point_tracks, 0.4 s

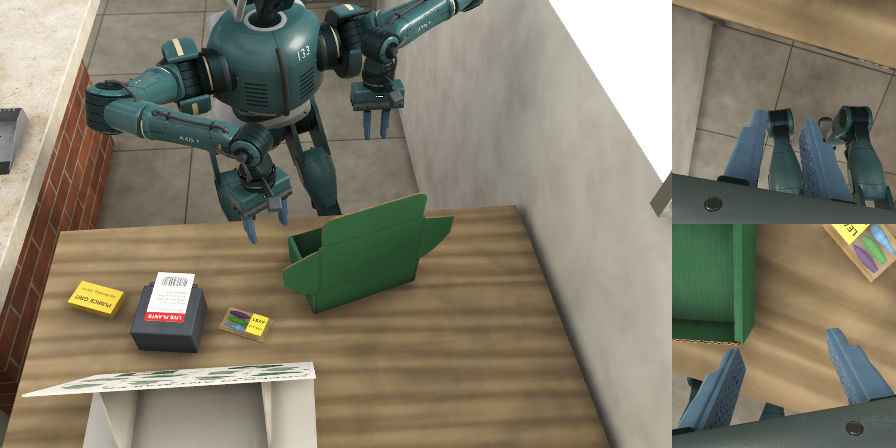R -137 8 1154, 5 71 70, -78 47 -41, 64. L 90 -207 1305, 0 75 66, -99 9 -10, 26. Base. Camera 1061, 2 -63 -77
0: (258.2, 181.6, 1.070)
1: (284.1, 217.0, 1.172)
2: (249.4, 236.9, 1.137)
10: (376.8, 84.1, 1.226)
11: (364.3, 132.9, 1.303)
12: (384.3, 131.4, 1.308)
base: (0.000, 0.000, 0.000)

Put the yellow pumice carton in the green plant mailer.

0: (197.7, 190.7, 1.052)
1: (227.8, 222.2, 1.161)
2: (192.5, 247.8, 1.116)
10: (376.7, 84.2, 1.226)
11: (364.3, 133.0, 1.303)
12: (384.3, 131.5, 1.307)
